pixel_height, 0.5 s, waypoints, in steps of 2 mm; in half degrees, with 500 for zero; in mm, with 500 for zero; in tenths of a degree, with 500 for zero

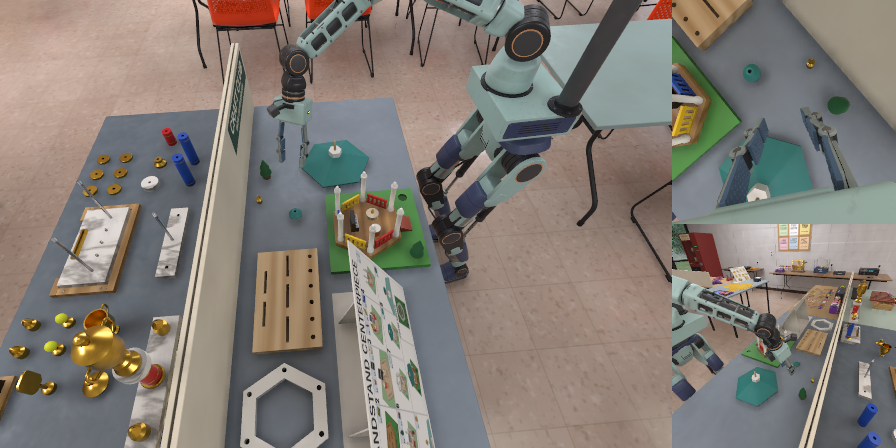R -151 776 801, -11 95 -30, -93 0 36, 56. Base. Camera 1659, -2 82 58, 100 2 0

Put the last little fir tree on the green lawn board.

R261148441489569510500 B500500500
